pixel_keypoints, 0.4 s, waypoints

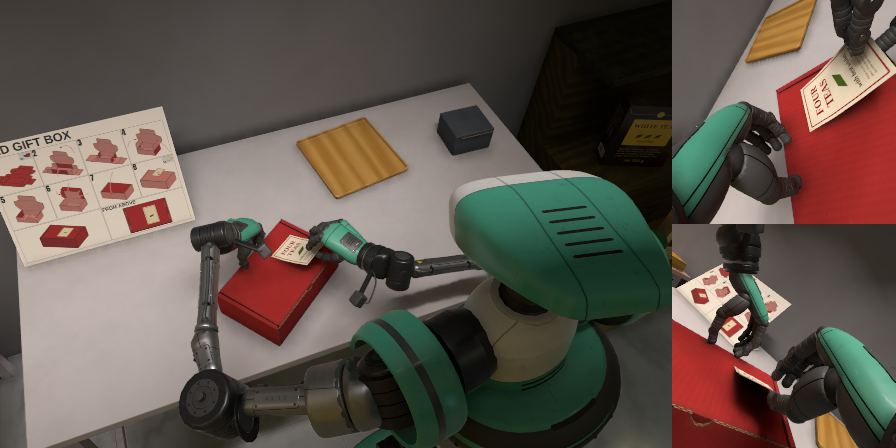R -49 52 1274, -54 15 83, -59 -76 -26, 12, tips 15 26 125, 21 53 126, 4 52 125, -13 52 122, -28 53 109. L -193 71 1316, -1 62 79, -33 74 -59, 39, tips 13 -19 124, 21 -73 125, 4 -72 125, -12 -73 122, -28 -75 109. Base. Camera 1174, 1 -62 -78

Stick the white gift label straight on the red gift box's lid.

R506524501479539500474529502t501518496i499495497m500499498r500498500l500498500 L410500505411559507420537502t502493500i500503500m500500500r500500500l500500500 B500500500
